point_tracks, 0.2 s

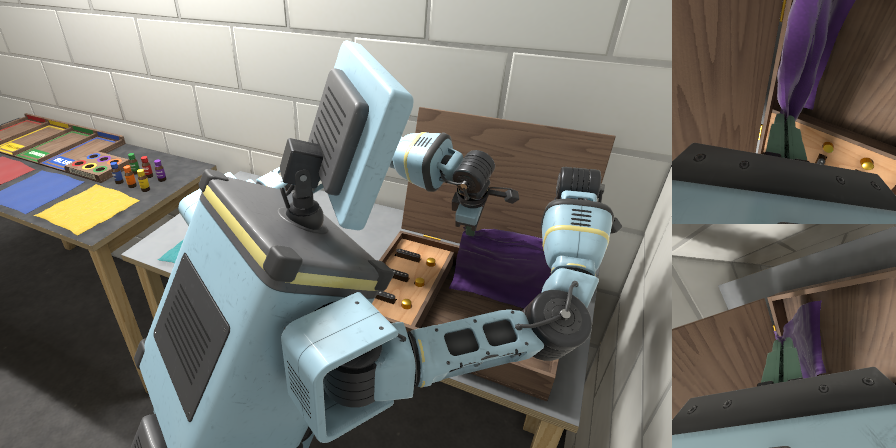R 513 48 1109, 19 59 78, -42 77 -48, 2. L 335 13 1197, 19 60 78, -42 76 -49, 2. Base. Camera 891, -3 -83 -56
0: (568.4, 212.0, 1.015)
1: (559.4, 240.2, 1.115)
2: (557.5, 247.8, 1.104)
10: (471.6, 197.3, 1.104)
11: (468.9, 231.8, 1.192)
12: (471.5, 224.9, 1.203)
base: (0.000, 0.000, 0.000)

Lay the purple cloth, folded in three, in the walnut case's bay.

0: (567.3, 214.3, 1.029)
1: (558.6, 242.1, 1.127)
2: (556.8, 248.9, 1.118)
10: (472.0, 199.1, 1.118)
11: (469.6, 232.8, 1.206)
12: (471.9, 226.7, 1.216)
